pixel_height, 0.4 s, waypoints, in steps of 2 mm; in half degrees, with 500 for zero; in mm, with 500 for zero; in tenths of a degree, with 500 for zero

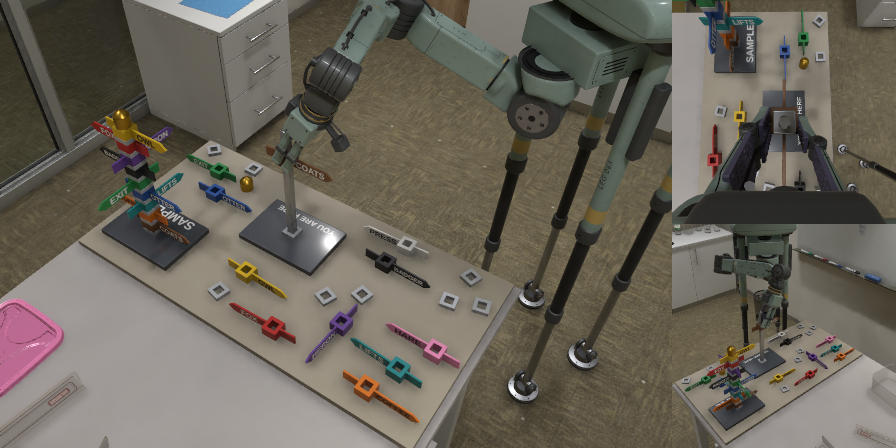R -89 788 956, -36 90 25, 58 0 82, 33. Base. Camera 1802, 0 72 70, 100 0 0

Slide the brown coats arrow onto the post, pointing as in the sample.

R293205435500500500491 B500500500
